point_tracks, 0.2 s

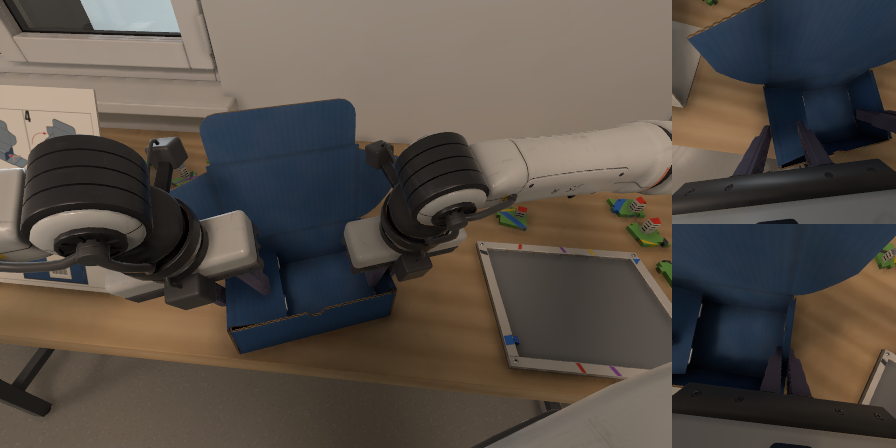R 64 80 495, -8 45 89, 96 -19 18, 9. L -127 90 435, 9 41 91, 96 -26 2, 48. Base. Camera 443, 0 -70 -71
0: (396.3, 244.4, 0.388)
1: (367.9, 276.6, 0.492)
2: (385.5, 272.5, 0.497)
10: (198.4, 262.8, 0.326)
11: (265.3, 282.3, 0.435)
12: (216.6, 295.7, 0.434)
base: (0.000, 0.000, 0.000)

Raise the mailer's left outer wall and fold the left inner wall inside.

0: (395.6, 244.4, 0.390)
1: (369.8, 276.7, 0.494)
2: (382.8, 273.7, 0.498)
10: (217.2, 267.7, 0.336)
11: (267.0, 289.4, 0.448)
12: (220.9, 300.4, 0.440)
